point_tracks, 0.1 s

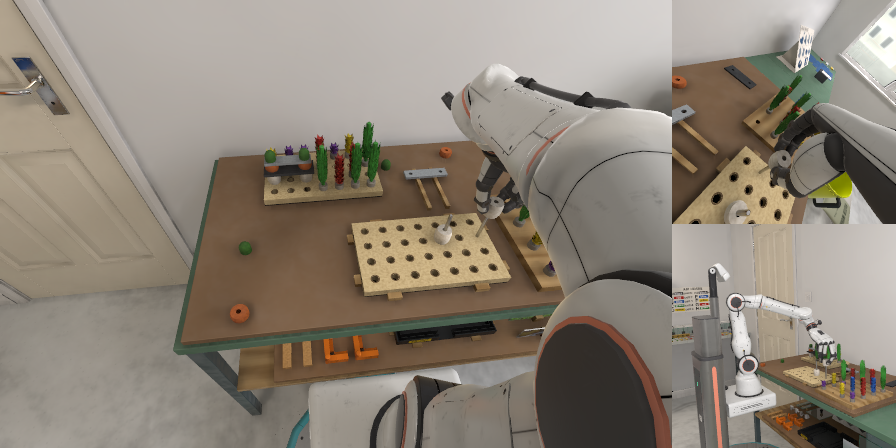R 337 -43 665, 1 64 77, 96 -21 17, 26, tips 22 42 176, 34 88 178, 9 90 177, -14 61 79, -31 59 72. Base. Camera 629, 0 -65 -76
0: (519.4, 157.5, 0.573)
1: (484.6, 205.0, 0.661)
2: (503.6, 200.6, 0.669)
3: (0.022, 0.042, 0.176)
4: (0.034, 0.088, 0.178)
5: (0.009, 0.090, 0.177)
6: (-0.014, 0.061, 0.079)
7: (-0.031, 0.059, 0.072)
base: (0.000, 0.000, 0.000)

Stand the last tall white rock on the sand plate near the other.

0: (517.7, 160.5, 0.578)
1: (486.4, 206.5, 0.668)
2: (499.2, 203.5, 0.673)
3: (0.023, 0.058, 0.171)
4: (0.032, 0.081, 0.175)
5: (0.009, 0.082, 0.174)
7: (-0.030, 0.059, 0.072)
